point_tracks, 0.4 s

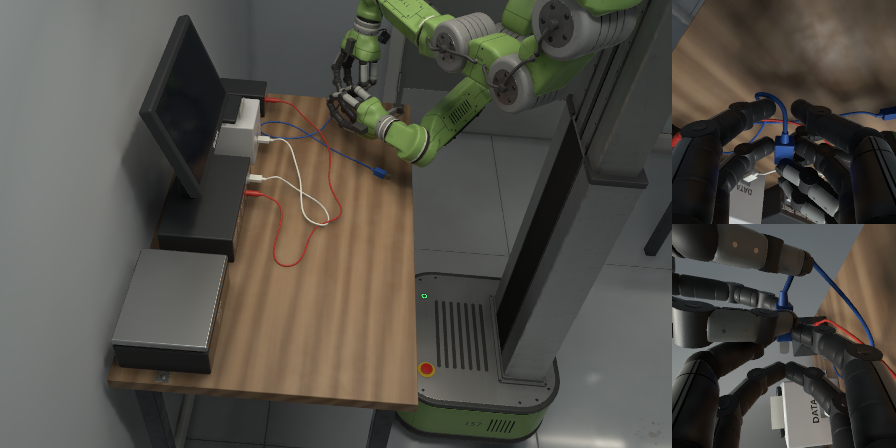R 3 -290 1605, -69 -49 54, 1 73 68, 7, tips 19 -11 147, 18 12 147, -18 6 145, -18 -5 146. L 34 -320 1635, -22 78 59, 68 55 -48, 11, tips 18 13 147, 18 -15 147, -18 -15 147, -18 17 146. Base. Camera 1086, 6 -68 -73
0: (372.9, 120.0, 1.540)
1: (336.2, 94.0, 1.595)
2: (336.3, 104.0, 1.614)
3: (0.019, -0.011, 0.147)
4: (0.018, 0.012, 0.147)
5: (-0.018, 0.006, 0.145)
6: (-0.018, -0.005, 0.146)
10: (361.5, 41.8, 1.565)
11: (354.0, 91.9, 1.628)
12: (345.0, 85.9, 1.643)
13: (0.018, 0.013, 0.147)
14: (0.018, -0.015, 0.147)
15: (-0.018, -0.015, 0.147)
16: (-0.018, 0.017, 0.146)
base: (0.000, 0.000, 0.000)

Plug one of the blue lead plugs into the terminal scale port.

0: (372.9, 119.9, 1.540)
1: (336.2, 95.3, 1.598)
2: (336.3, 102.6, 1.611)
3: (0.019, 0.004, 0.140)
4: (0.018, -0.009, 0.137)
5: (-0.018, -0.011, 0.137)
6: (-0.018, 0.012, 0.137)
10: (361.6, 41.8, 1.565)
11: (352.5, 90.8, 1.630)
12: (346.7, 86.9, 1.640)
13: (0.018, 0.005, 0.147)
14: (0.018, -0.007, 0.147)
15: (-0.018, -0.016, 0.147)
